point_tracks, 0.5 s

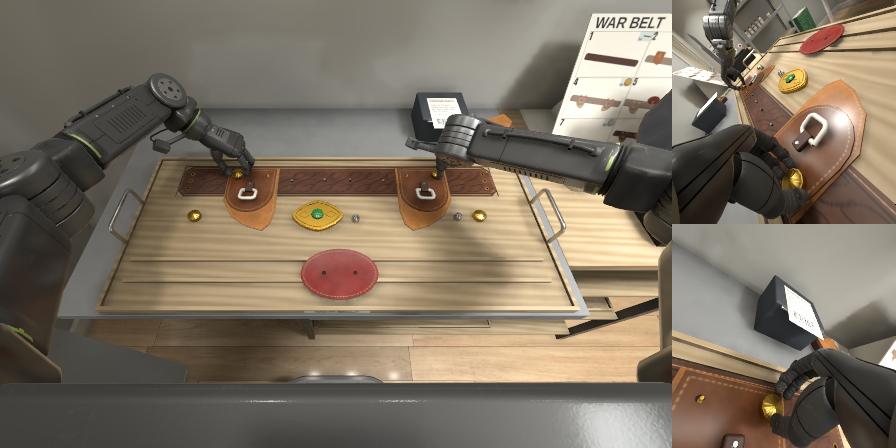R 242 -125 687, 0 52 86, 47 -76 45, 20, tips 8 25 102, 20 58 105, 5 59 105, -8 34 52, -18 33 47. L -231 -123 689, 0 53 85, -100 -7 5, 23, tips 17 -21 105, 21 -58 106, 3 -55 105, -8 -36 47, -18 -35 43. Base. Head 0 58. Camera 552, 0 -53 -85
0: (457.0, 128.6, 0.584)
1: (436.1, 175.2, 0.677)
2: (441.5, 163.6, 0.696)
3: (0.008, 0.025, 0.102)
4: (0.020, 0.058, 0.105)
5: (0.005, 0.059, 0.105)
6: (-0.008, 0.034, 0.052)
7: (-0.018, 0.033, 0.047)
10: (219.0, 129.3, 0.587)
11: (227.3, 169.6, 0.690)
12: (245.3, 170.8, 0.688)
13: (0.017, -0.021, 0.105)
14: (0.021, -0.058, 0.106)
15: (0.003, -0.055, 0.105)
16: (-0.008, -0.036, 0.047)
17: (-0.018, -0.035, 0.043)
base: (0.000, 0.000, 0.000)
head: (-0.002, 1.011)

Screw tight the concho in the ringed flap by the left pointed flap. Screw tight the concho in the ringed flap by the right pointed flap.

0: (455.4, 129.8, 0.587)
1: (433.7, 178.9, 0.676)
2: (441.3, 162.4, 0.703)
3: (0.014, 0.014, 0.105)
4: (0.020, 0.063, 0.106)
5: (0.006, 0.064, 0.105)
6: (-0.008, 0.034, 0.055)
7: (-0.018, 0.033, 0.049)
10: (219.2, 129.5, 0.588)
11: (224.4, 169.7, 0.691)
12: (248.1, 171.4, 0.688)
13: (0.013, -0.015, 0.105)
14: (0.020, -0.063, 0.106)
15: (0.004, -0.063, 0.105)
16: (-0.008, -0.034, 0.053)
17: (-0.017, -0.033, 0.048)
